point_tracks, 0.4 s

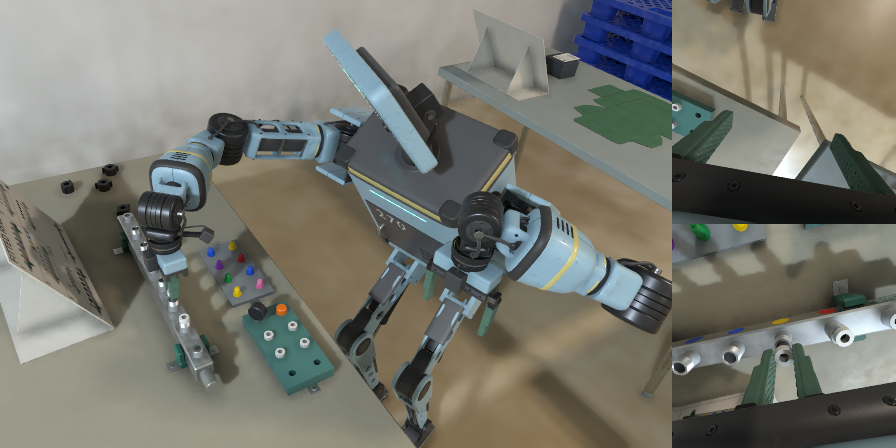R -352 139 1222, -7 79 61, 53 54 -65, 20. L 219 158 1044, -7 80 60, 73 45 -51, 110. Base. Camera 994, 8 -79 -60
0: (164.8, 244.8, 1.149)
1: (167.8, 282.1, 1.235)
2: (174.3, 293.6, 1.209)
10: (468.2, 259.5, 0.972)
11: (484.8, 328.5, 1.010)
12: (425.4, 290.9, 1.077)
base: (0.000, 0.000, 0.000)

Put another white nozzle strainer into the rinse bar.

0: (165.7, 251.1, 1.159)
1: (167.8, 285.8, 1.249)
2: (176.1, 301.1, 1.214)
